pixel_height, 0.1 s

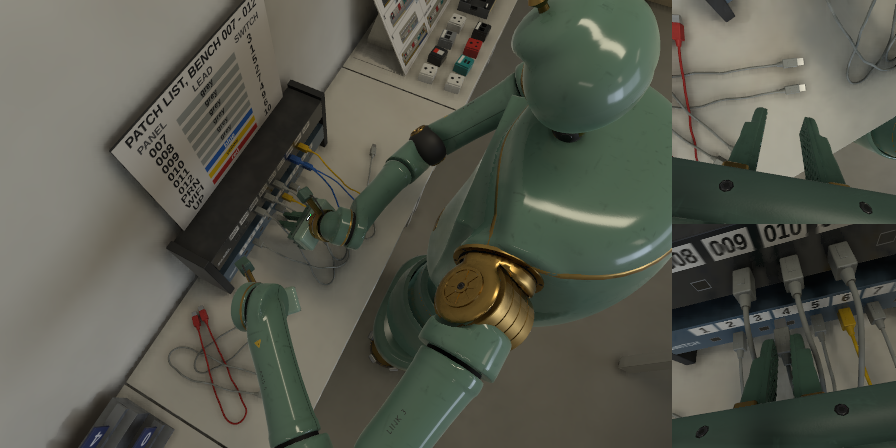R -134 868 399, -70 61 37, 47 0 88, 14. L -143 824 182, -7 97 22, 96 0 29, 33. Base. Camera 998, -2 91 41, 100 2 0

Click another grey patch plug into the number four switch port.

R287223101500500500486 L273306175
